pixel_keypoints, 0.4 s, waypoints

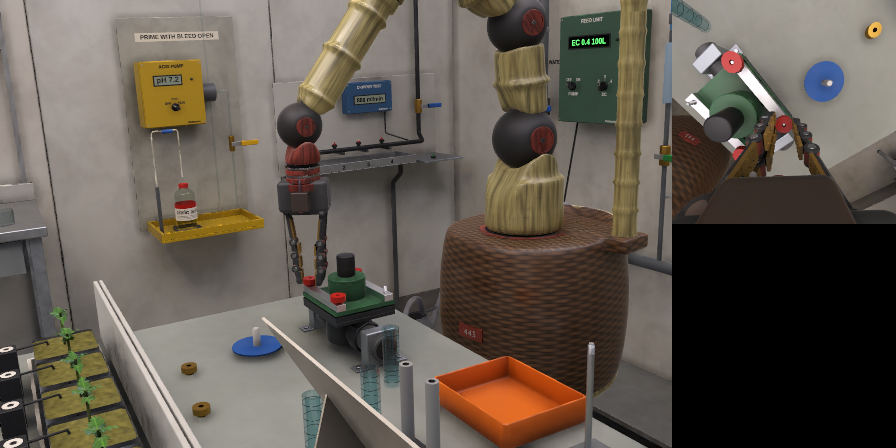R -50 92 1289, 6 97 24, -99 2 15, 25. Camera 513, -5 -97 -23

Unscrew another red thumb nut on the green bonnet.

R468479499480566512466575485
